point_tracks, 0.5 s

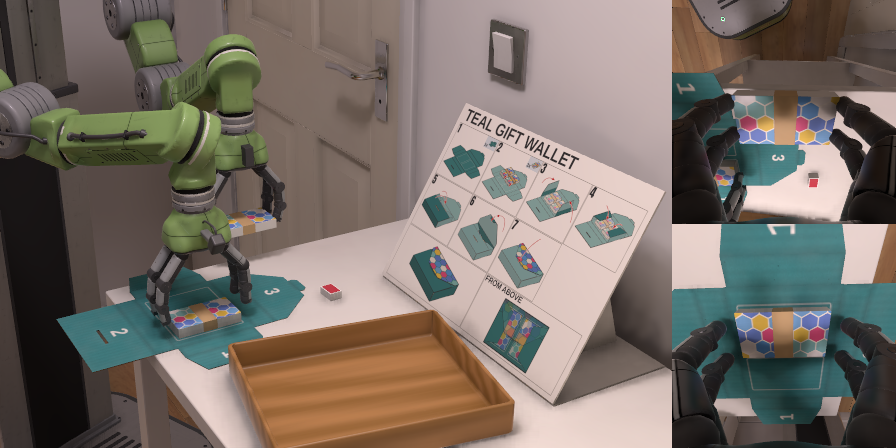R -196 111 1504, 1 91 41, -87 21 -45, 108, tips 18 -63 147, 18 62 147, -18 61 147, -18 -62 147. L -155 -11 1678, 1 91 40, 87 -21 44, 93, tips 18 56 147, 18 -53 147, -18 -53 147, -18 56 147. Base. Camera 747, -1 -91 -41
0: (194.5, 224.1, 1.455)
1: (240.1, 288.9, 1.533)
2: (158.3, 310.5, 1.475)
3: (0.018, -0.063, 0.147)
4: (0.018, 0.062, 0.147)
5: (-0.018, 0.061, 0.147)
6: (-0.018, -0.062, 0.147)
10: (235.9, 146.2, 1.630)
11: (270.9, 209.2, 1.703)
12: (207.2, 223.3, 1.653)
13: (0.018, 0.056, 0.147)
14: (0.018, -0.053, 0.147)
15: (-0.018, -0.053, 0.147)
16: (-0.018, 0.056, 0.147)
base: (0.000, 0.000, 0.000)

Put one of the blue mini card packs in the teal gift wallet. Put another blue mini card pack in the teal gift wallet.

0: (150.8, 220.5, 1.372)
1: (203.3, 288.8, 1.451)
2: (110.2, 312.5, 1.391)
3: (0.018, -0.065, 0.147)
4: (0.018, 0.065, 0.147)
5: (-0.018, 0.065, 0.147)
6: (-0.018, -0.065, 0.147)
10: (224.2, 156.1, 1.604)
11: (256.2, 220.5, 1.674)
12: (199.7, 233.3, 1.631)
13: (0.018, 0.046, 0.148)
14: (0.018, -0.036, 0.147)
15: (-0.018, -0.036, 0.147)
16: (-0.018, 0.035, 0.147)
